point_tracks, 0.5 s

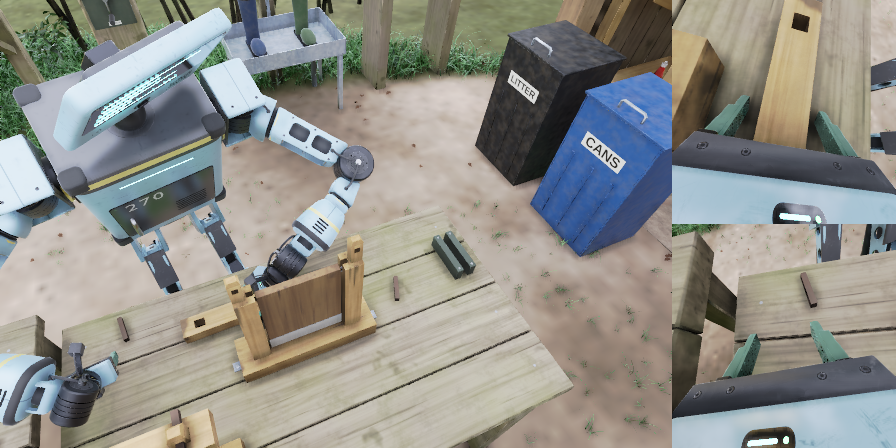R -585 344 1019, -33 -4 94, 88 -38 29, 71. L -249 237 1168, -62 67 41, -39 -71 58, 92. Base. Camera 1071, -1 -63 -78
0: (84.5, 383.4, 0.906)
1: (76.4, 372.5, 1.006)
2: (115.2, 354.7, 1.033)
10: (269.9, 281.3, 1.119)
11: (241.0, 291.5, 1.201)
12: (251.6, 324.7, 1.136)
base: (0.000, 0.000, 0.000)

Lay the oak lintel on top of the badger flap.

10: (269.9, 281.3, 1.119)
11: (242.9, 297.3, 1.189)
12: (249.7, 318.3, 1.148)
